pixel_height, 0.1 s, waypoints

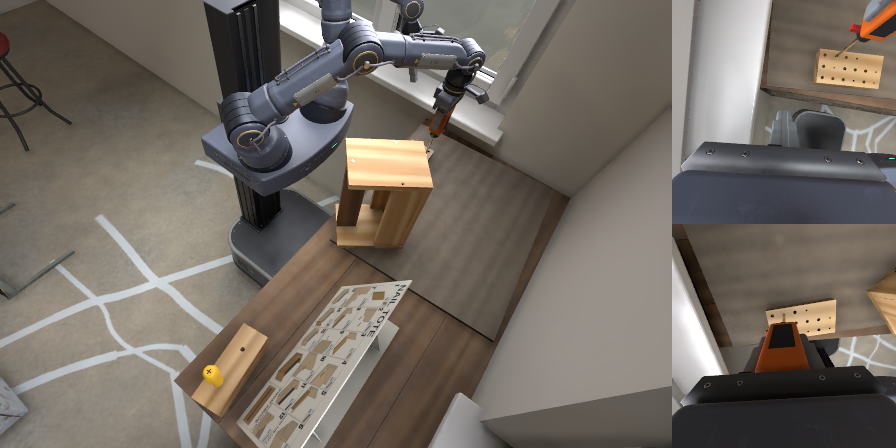R 395 764 880, -1 100 0, -61 0 -79, 42. L 334 757 1080, 28 94 -19, -54 -1 -84, 0. Base. Camera 970, 8 84 53, 100 -9 0

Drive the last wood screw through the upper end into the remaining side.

R438122200500500500490 L413077213501500501500 B500500500
